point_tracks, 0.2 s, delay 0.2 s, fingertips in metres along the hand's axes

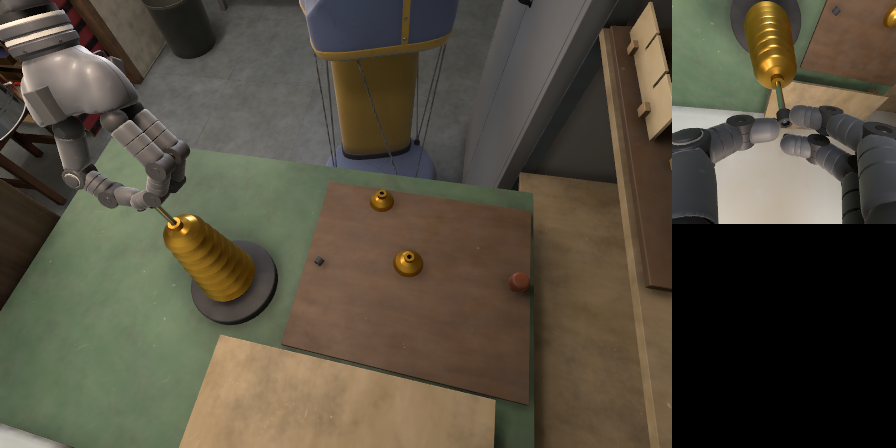R -234 -27 455, 24 79 56, 96 -11 -24, 3, tips 0 -15 159, 15 14 161, -15 7 158. Base. Camera 1624, -10 -47 -88
0: (85.7, 107.2, 0.387)
1: (137.7, 202.4, 0.458)
2: (153.7, 200.0, 0.452)
3 thumb: (0.000, -0.015, 0.159)
4 index: (0.015, 0.014, 0.161)
5 middle: (-0.015, 0.007, 0.158)
base: (0.000, 0.000, 0.000)

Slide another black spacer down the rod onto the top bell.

0: (88.2, 110.7, 0.391)
1: (140.6, 204.4, 0.461)
2: (154.0, 202.4, 0.456)
3 thumb: (0.000, -0.010, 0.156)
4 index: (0.015, 0.005, 0.156)
